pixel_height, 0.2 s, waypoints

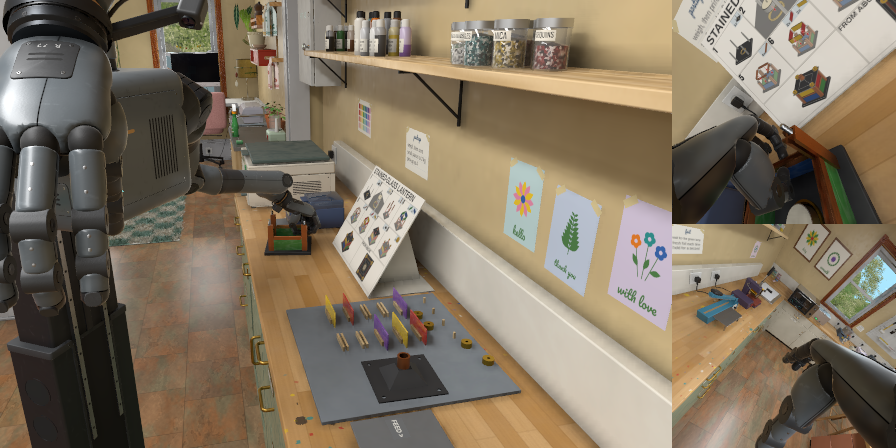R -161 130 333, -1 100 0, 19 1 -98, 96, tips 17 -13 122, 29 106 123, 6 107 125, -18 107 121. L -101 613 1688, 5 98 18, -94 11 -31, 2, tips 17 -32 107, 25 -56 108, 6 -45 63, -13 -42 57. Base. Camera 660, 0 32 95, 100 0 0

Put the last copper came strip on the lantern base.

R093247529500500500500t500500500 L305233047498500500504t500502500i500498500m500500500r500501500 B500500500
